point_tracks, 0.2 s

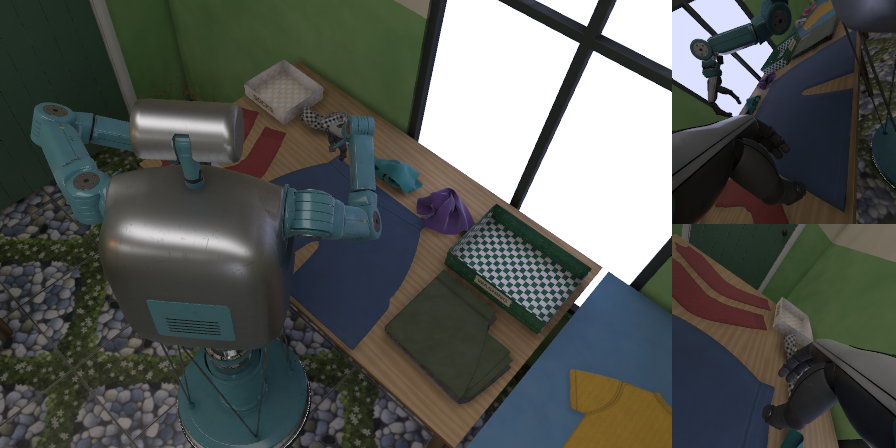R 6 -229 1879, -3 58 82, -39 -76 52, 47, tips 16 18 124, 21 78 125, 4 80 125. L -360 -98 1787, -3 58 82, -99 6 -8, 47, tips 15 -17 124, 21 -78 125, 4 -79 125. Base. Camera 1538, 3 -58 -82
0: (338.3, 122.3, 1.781)
1: (341.3, 157.2, 1.862)
2: (332.9, 142.4, 1.897)
3: (0.016, 0.018, 0.124)
4: (0.021, 0.078, 0.125)
5: (0.004, 0.080, 0.125)
10: (208.0, 163.4, 1.689)
11: (202.5, 190.6, 1.785)
12: (225.1, 189.2, 1.790)
13: (0.015, -0.017, 0.124)
14: (0.021, -0.078, 0.125)
15: (0.004, -0.079, 0.125)
base: (0.000, 0.000, 0.000)

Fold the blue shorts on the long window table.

0: (339.2, 122.5, 1.795)
1: (342.5, 156.9, 1.876)
2: (333.4, 142.4, 1.910)
4: (0.021, 0.077, 0.125)
10: (208.4, 166.3, 1.696)
11: (202.9, 192.0, 1.794)
12: (225.3, 193.0, 1.795)
13: (0.015, -0.016, 0.124)
15: (0.004, -0.078, 0.125)
